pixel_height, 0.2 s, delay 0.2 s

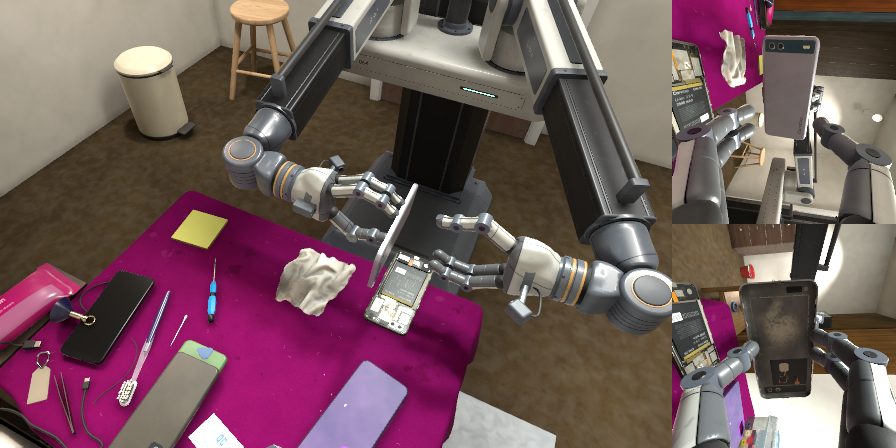R 82 478 433, 90 7 -44, 7 -100 -3, 56, tips 0 -37 146, 12 36 147, -12 36 147. L 162 478 393, -89 10 45, -9 -99 5, 64, tips 0 41 145, 12 -39 147, -12 -40 147. Camera 629, 1 75 67, 100 -2 0

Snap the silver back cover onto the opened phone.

R395222153497501492485t500520495i500484497m500484497 L442241153505500508501t500500500i500500500m500500500
